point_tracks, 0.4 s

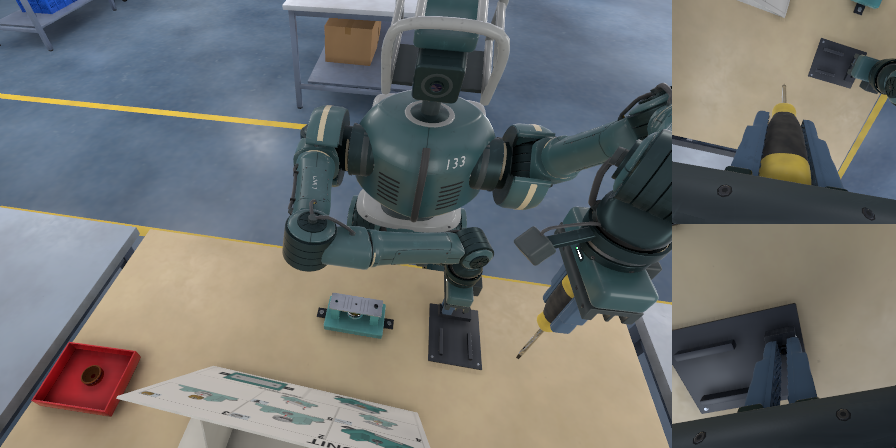R 250 184 859, 0 67 74, 18 -73 66, 8. L 267 103 460, 0 67 74, 13 -74 66, 29. Base. Camera 790, -1 -67 -74
0: (459.6, 274.6, 0.770)
1: (446.7, 310.9, 0.849)
2: (446.5, 300.1, 0.868)
10: (611.4, 246.0, 0.371)
11: (553.4, 291.3, 0.476)
12: (563.6, 327.4, 0.444)
base: (0.000, 0.000, 0.000)

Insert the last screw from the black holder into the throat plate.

0: (460.5, 269.0, 0.756)
1: (447.6, 306.1, 0.836)
2: (447.2, 296.3, 0.853)
10: (611.8, 246.2, 0.370)
11: (556.5, 301.5, 0.466)
12: (560.7, 316.3, 0.453)
